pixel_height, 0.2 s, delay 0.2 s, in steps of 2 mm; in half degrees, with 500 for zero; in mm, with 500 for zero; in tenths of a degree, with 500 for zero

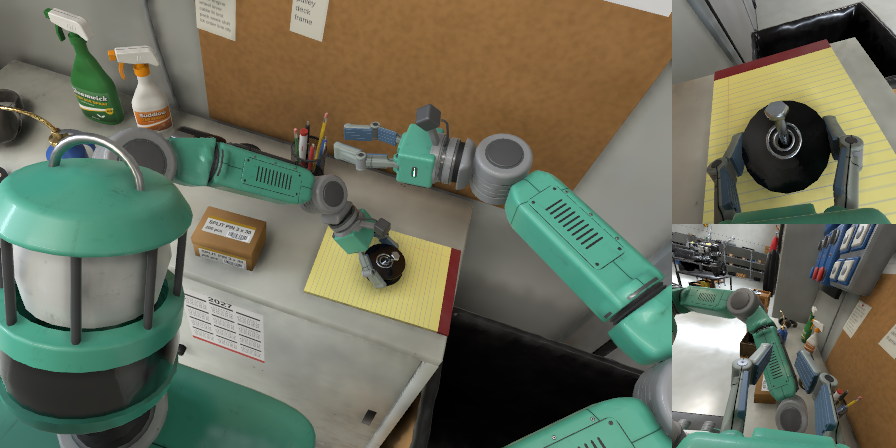R 67 485 524, -93 17 33, 33 1 94, 31. L 195 840 545, 68 69 -24, -33 0 -94, 86. Base. Camera 1863, 8 79 61, 99 -11 0

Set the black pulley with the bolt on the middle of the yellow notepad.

R346140689 L385264512500500500486 B500500500
